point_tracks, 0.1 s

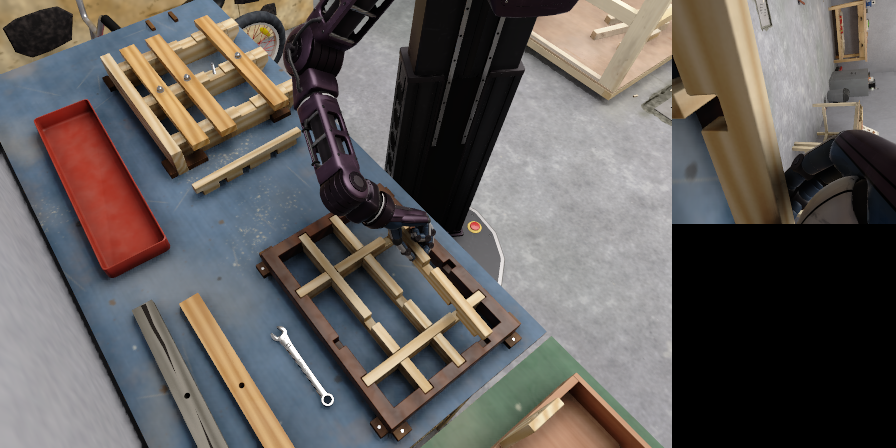R 149 51 909, 35 86 37, 82 -47 32, 13, tips 13 26 104, 20 52 105, 5 52 105, -9 35 47, -18 34 43. Base. Camera 875, 1 -55 -84
0: (396.3, 192.9, 0.864)
1: (409.0, 255.1, 0.903)
2: (422.9, 246.1, 0.914)
3: (0.013, 0.026, 0.104)
4: (0.020, 0.052, 0.105)
5: (0.005, 0.052, 0.105)
6: (-0.009, 0.035, 0.047)
7: (-0.018, 0.034, 0.043)
base: (0.000, 0.000, 0.000)

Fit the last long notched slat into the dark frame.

0: (396.5, 196.7, 0.870)
1: (412.5, 256.2, 0.912)
2: (420.8, 250.6, 0.919)
3: (0.014, 0.039, 0.100)
4: (0.019, 0.045, 0.103)
5: (0.005, 0.046, 0.103)
6: (-0.008, 0.034, 0.048)
